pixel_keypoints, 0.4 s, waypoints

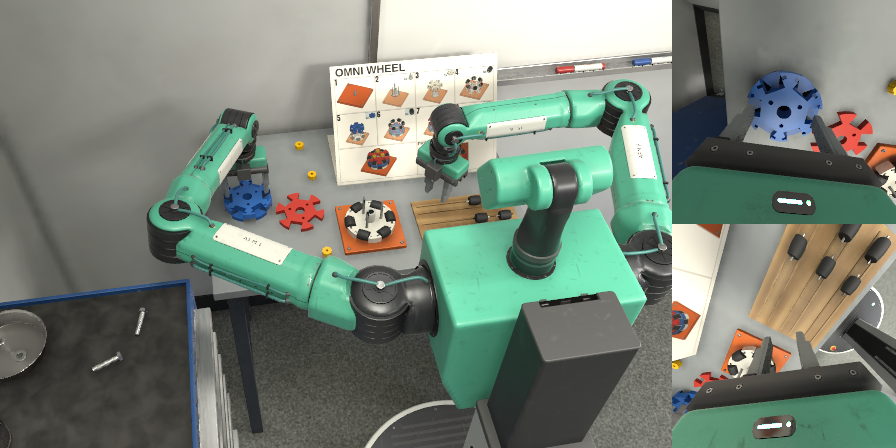R 236 -76 1700, -2 64 77, 75 51 -41, 35. L -220 -85 1789, -1 65 76, 99 -11 10, 85. Base. Camera 1362, 1 -65 -76

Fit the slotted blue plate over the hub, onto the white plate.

R645379487625433484649438493 L406396500431445500389451500 B500500500
